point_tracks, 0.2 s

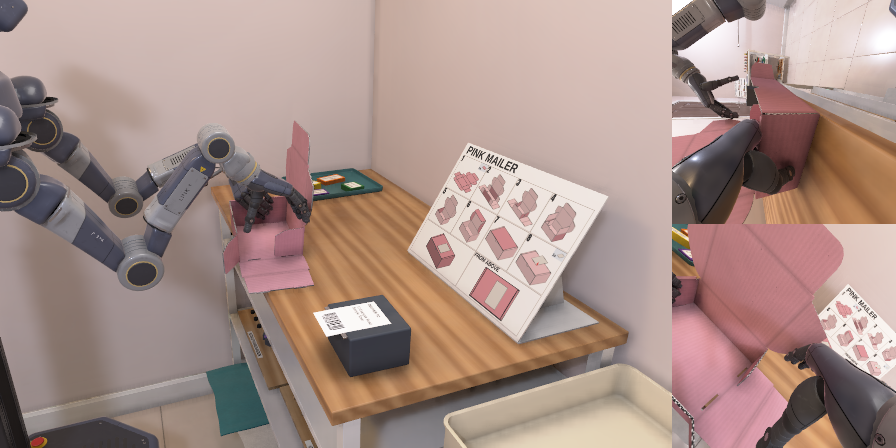R -132 -5 1198, 6 91 41, 88 -25 42, 96, tips 15 -23 119, 21 106 124, 4 111 126, -12 107 122, -28 105 102. L -205 -31 1491, 67 69 29, -4 -36 93, 5, tips 15 -36 124, 21 -57 126, 4 -55 125, -13 -53 122, -28 -54 109. Base. Camera 1419, 0 -93 -38
0: (270.0, 169.9, 1.149)
1: (251.8, 227.2, 1.174)
2: (299.4, 214.5, 1.222)
3: (0.015, -0.023, 0.119)
4: (0.021, 0.106, 0.124)
5: (0.004, 0.111, 0.126)
6: (-0.012, 0.107, 0.122)
7: (-0.028, 0.105, 0.102)
10: (230.6, 181.5, 1.456)
11: (262.1, 210.4, 1.502)
12: (261.3, 213.4, 1.479)
13: (0.015, -0.036, 0.124)
14: (0.021, -0.057, 0.126)
15: (0.004, -0.055, 0.125)
16: (-0.013, -0.053, 0.122)
17: (-0.028, -0.054, 0.109)
base: (0.000, 0.000, 0.000)

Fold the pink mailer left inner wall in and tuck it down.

0: (270.0, 172.0, 1.151)
1: (254.7, 228.4, 1.179)
2: (296.8, 217.1, 1.221)
3: (0.015, -0.001, 0.124)
4: (0.021, 0.091, 0.125)
5: (0.004, 0.094, 0.125)
6: (-0.012, 0.095, 0.122)
7: (-0.028, 0.096, 0.107)
10: (230.7, 180.1, 1.454)
11: (261.9, 209.7, 1.499)
12: (261.2, 212.1, 1.480)
13: (0.016, -0.036, 0.124)
14: (0.021, -0.056, 0.126)
15: (0.004, -0.054, 0.125)
16: (-0.013, -0.052, 0.122)
